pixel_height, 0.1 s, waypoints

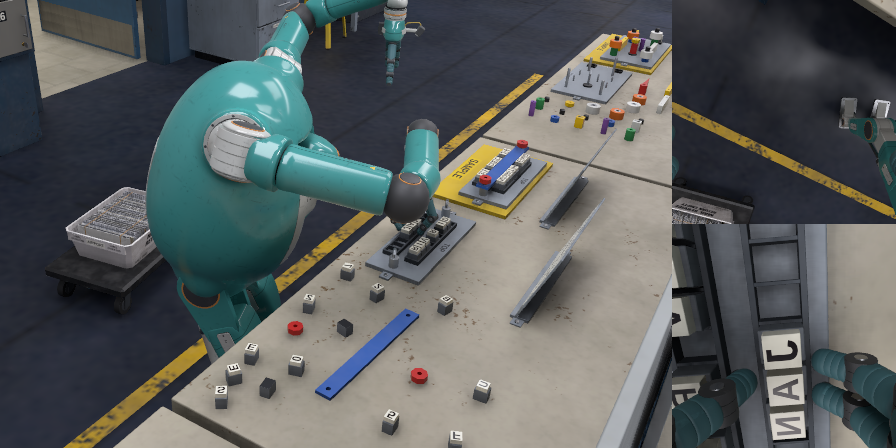R 219 914 1560, -1 100 1, -83 -1 55, 33, tips 0 -25 146, 12 25 147, -12 25 147. L 183 706 2051, 1 100 0, -11 0 -99, 126, tips 0 75 145, 12 -74 147, -12 -74 147. Base. Camera 954, 2 51 86, 100 -4 0

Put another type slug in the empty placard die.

R411225040500498500499t500500500i500500500m500500500 L390070248 B500500500
